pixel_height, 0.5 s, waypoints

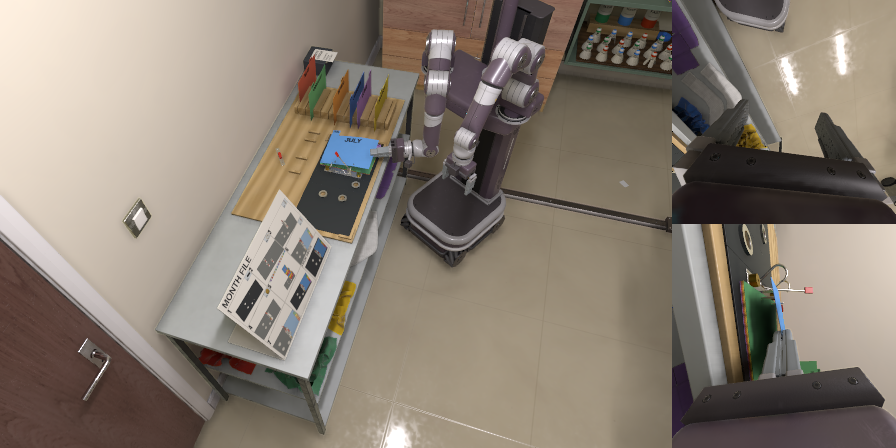R 59 1420 1357, -100 7 -2, -7 -99 -9, 0. L 351 1369 1142, 0 100 0, 65 0 -76, 94. Base. Camera 1482, -5 81 58, 100 6 0

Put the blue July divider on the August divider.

R372155043500500500499 L456182113500500500500 B500500500
